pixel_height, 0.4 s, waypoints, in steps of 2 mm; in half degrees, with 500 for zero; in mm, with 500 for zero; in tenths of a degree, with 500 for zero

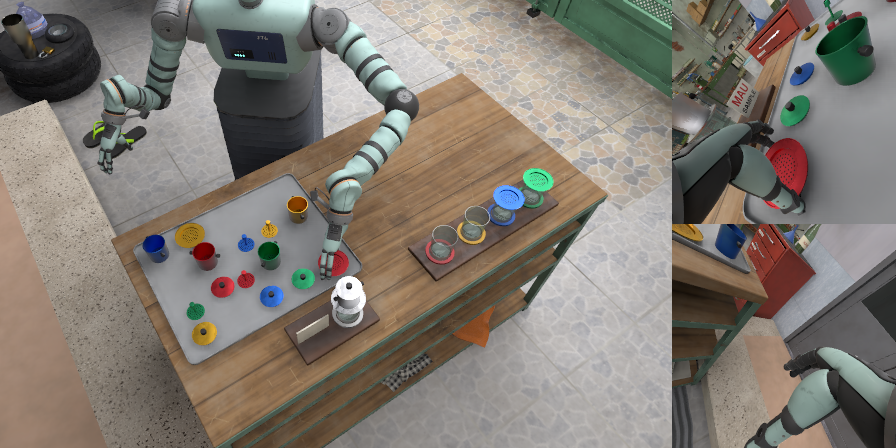R -634 1167 1039, 0 100 0, -44 0 -90, 81, tips 13 -10 103, 18 89 104, 3 90 105. L -10 1185 718, 1 100 3, 22 -3 98, 81, tips 4 -10 106, 18 -110 90, 3 -100 104. Base. Camera 1961, 0 82 57, 100 0 0

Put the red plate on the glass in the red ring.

R118158397 L367235432501470500487t500493501i500501501m500505502 B500500500
